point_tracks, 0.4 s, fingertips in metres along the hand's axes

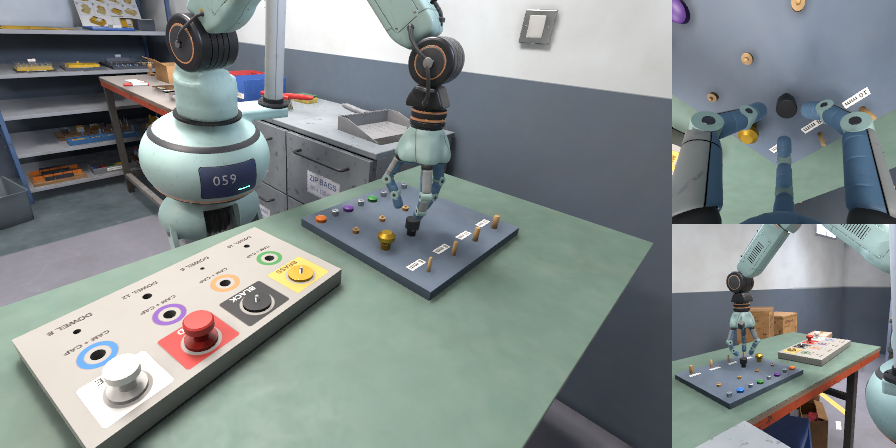R 148 -35 712, -5 88 46, 89 25 -39, 43, tips 0 -29 146, 26 14 146, -26 15 146. Base. Camera 383, 4 -88 -47
0: (423.0, 142.1, 0.656)
1: (397.4, 200.7, 0.724)
2: (429.6, 208.5, 0.699)
3 thumb: (0.000, -0.029, 0.146)
4 index: (0.026, 0.014, 0.146)
5 middle: (-0.026, 0.015, 0.146)
base: (0.000, 0.000, 0.000)

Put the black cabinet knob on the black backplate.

0: (423.0, 145.7, 0.661)
1: (397.4, 203.8, 0.728)
2: (429.9, 210.8, 0.706)
5 middle: (-0.025, 0.015, 0.146)
